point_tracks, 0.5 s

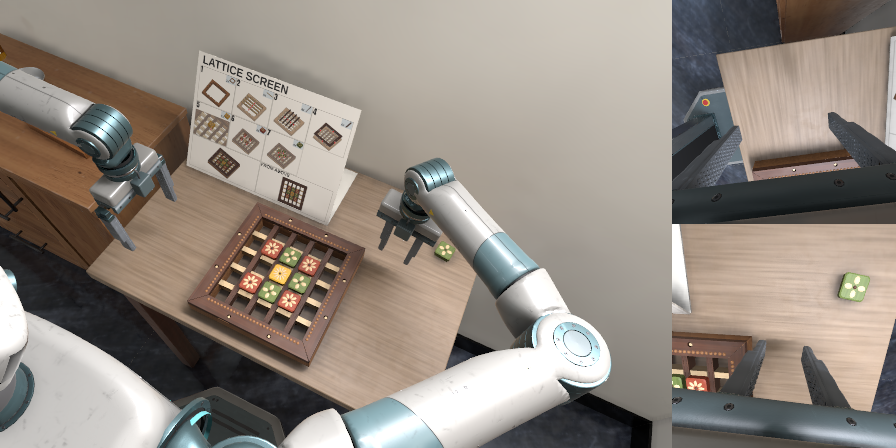R 134 60 991, -11 52 85, 85 49 -19, 53. L -393 -10 935, -5 54 84, 42 -75 51, 128. Base. Camera 940, 5 -54 -84
0: (408.3, 222.0, 0.889)
1: (380.6, 241.8, 0.998)
2: (409.1, 258.1, 0.984)
10: (130.2, 183.3, 0.834)
11: (170.6, 193.0, 0.972)
12: (126.0, 245.2, 0.897)
base: (0.000, 0.000, 0.000)

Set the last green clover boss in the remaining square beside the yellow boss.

0: (459.9, 211.7, 0.928)
1: (430.8, 232.6, 1.038)
2: (458.7, 248.5, 1.020)
10: (130.2, 183.2, 0.834)
11: (170.6, 193.0, 0.973)
12: (125.9, 245.1, 0.897)
